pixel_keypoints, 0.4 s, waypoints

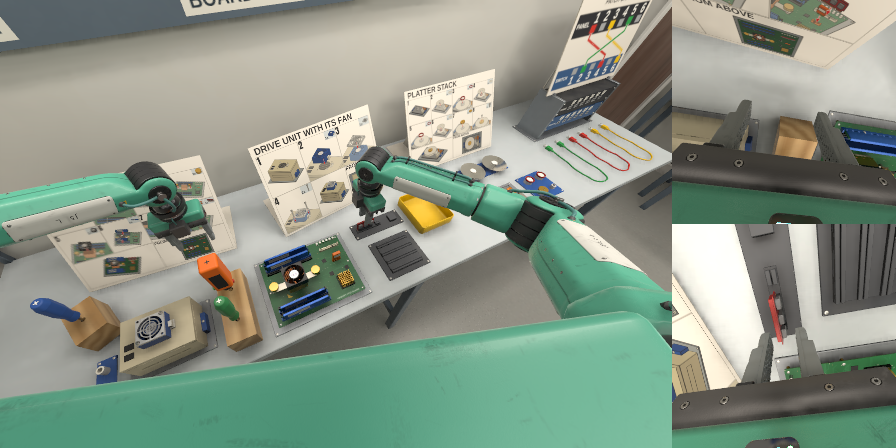R 92 -24 815, 0 59 81, 42 73 -54, 26. L -371 43 688, -1 59 81, 90 -34 26, 70. Base. Camera 1581, 0 -59 -81

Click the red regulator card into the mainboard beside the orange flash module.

R534446508527478508533493508 L338480500 B500500500
